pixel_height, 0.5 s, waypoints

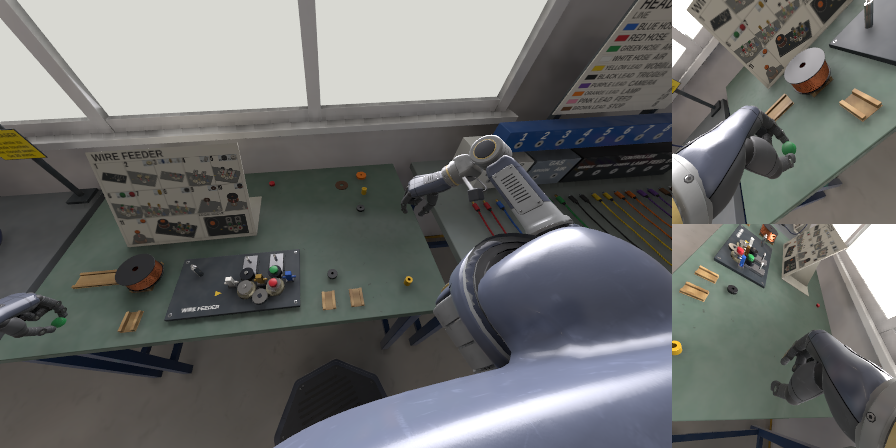R 233 505 448, 0 100 0, -98 -1 22, 17, tips 15 25 124, 15 70 125, 6 43 74, -10 40 66, -21 39 59. L -688 577 153, -1 100 0, -6 0 -100, 8, tips 15 -31 124, 16 -63 126, 6 -45 63, -10 -42 56, -22 -42 51. Base. Head -26 52. Camera 636, 0 78 62, 100 0 0

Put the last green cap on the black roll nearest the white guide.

R412210131500500500499t500501500i500500500m500500499r500500500l500500500 L054320058500500500492t501486496i502514496m500500500r500500500l501500500 B603545575 E500500
